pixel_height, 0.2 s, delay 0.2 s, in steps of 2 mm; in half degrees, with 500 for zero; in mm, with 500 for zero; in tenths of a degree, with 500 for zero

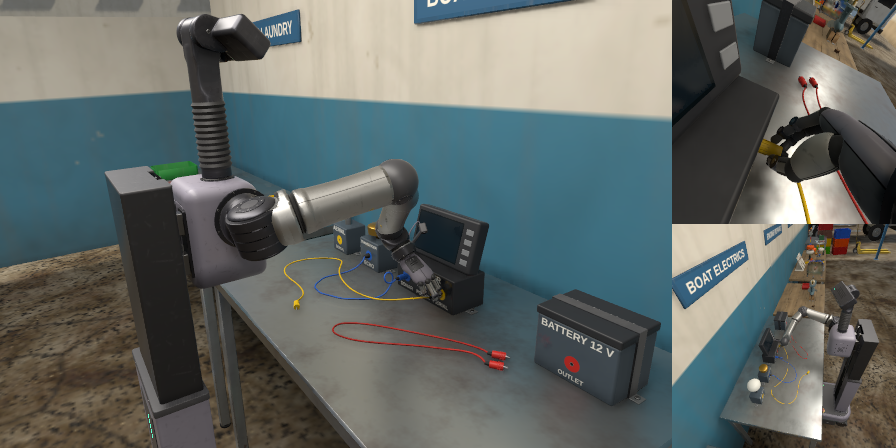R 222 560 1109, 36 91 20, 32 9 -94, 12, tips 11 30 104, 21 54 106, 5 56 105, -8 36 47. Base. Camera 1433, -1 31 95, 100 5 0

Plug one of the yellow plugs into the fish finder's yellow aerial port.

R430289449501511501516t500490501i499507499m501505500r500498506
